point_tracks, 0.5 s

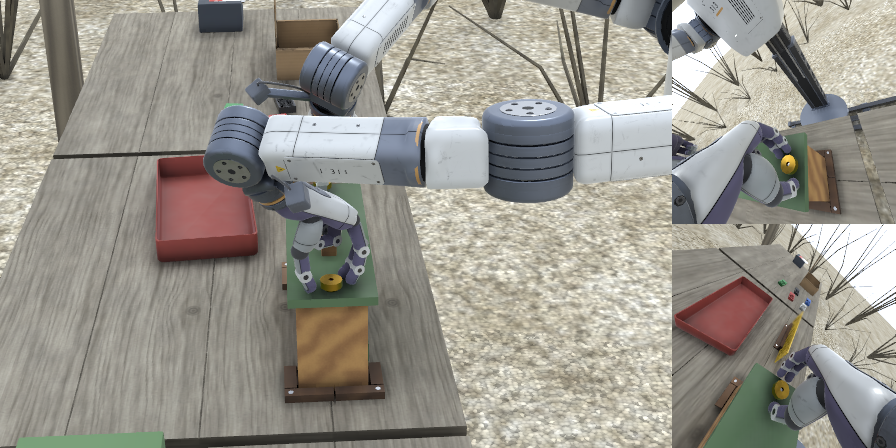R -21 -65 1642, 1 90 44, -5 -44 90, 38, tips 15 20 124, 24 73 125, 6 73 125, -10 40 66, -21 39 59. L -8 65 1385, 1 88 47, -86 25 -44, 37, tips 14 -20 124, 24 -73 125, 6 -73 126, -10 -41 66, -22 -39 59. Base. Camera 850, -1 -89 -45
0: (319.3, 101.4, 1.589)
1: (321.1, 186.7, 1.617)
2: (319.7, 170.8, 1.668)
3: (0.015, 0.020, 0.124)
4: (0.024, 0.073, 0.125)
5: (0.006, 0.073, 0.125)
6: (-0.010, 0.040, 0.066)
7: (-0.021, 0.039, 0.059)
10: (326.7, 188.8, 1.329)
11: (308.0, 282.0, 1.372)
12: (348.1, 269.7, 1.397)
13: (0.014, -0.020, 0.124)
14: (0.024, -0.073, 0.125)
15: (0.006, -0.073, 0.126)
16: (-0.010, -0.041, 0.066)
17: (-0.022, -0.039, 0.059)
base: (0.000, 0.000, 0.000)

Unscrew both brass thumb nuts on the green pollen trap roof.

0: (319.9, 101.3, 1.589)
1: (312.6, 185.9, 1.619)
2: (328.7, 170.8, 1.666)
4: (0.023, 0.073, 0.126)
6: (-0.010, 0.040, 0.065)
7: (-0.021, 0.039, 0.060)
10: (327.0, 188.0, 1.328)
11: (305.0, 276.5, 1.381)
12: (351.4, 274.4, 1.385)
13: (0.015, -0.021, 0.124)
14: (0.024, -0.074, 0.125)
17: (-0.021, -0.039, 0.059)
